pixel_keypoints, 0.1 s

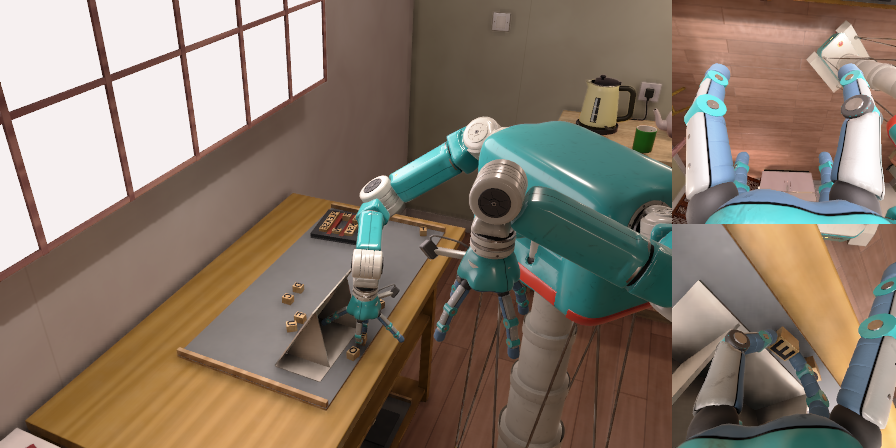R 65 277 1553, -4 86 51, -28 48 -83, 23, tips 0 -19 124, 99 0 106, 0 17 123, -98 0 106. L 217 143 919, 2 87 50, -39 -45 80, 126, tips 0 73 123, 73 0 123, 0 -73 123, -73 0 123. Base. Camera 1043, -2 -87 -49

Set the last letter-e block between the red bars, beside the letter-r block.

R529600496527653492524664500t500506498i500500500m500491496r500500500 L653540500 B500500500
